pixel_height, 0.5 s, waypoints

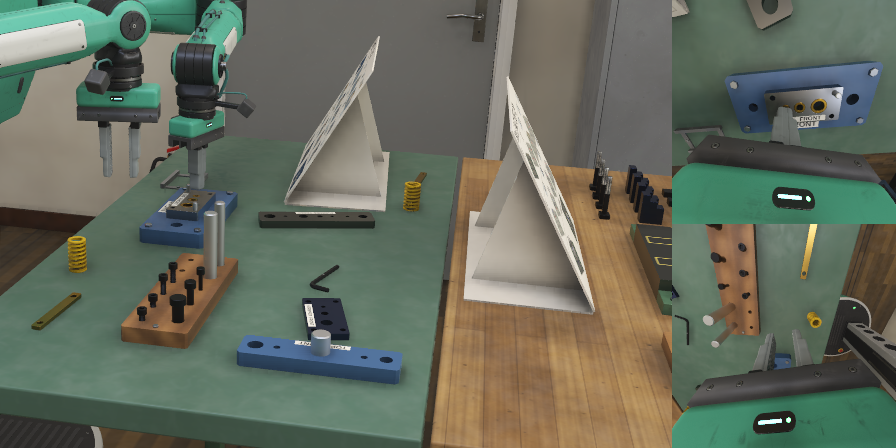R -289 406 1332, 0 100 0, -100 0 -8, 26. L -220 515 1629, 0 100 0, -41 0 -91, 0. Base. Camera 582, 2 34 94, 100 -5 0

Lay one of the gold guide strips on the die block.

R075234102501525500503 L205126139 B500500500
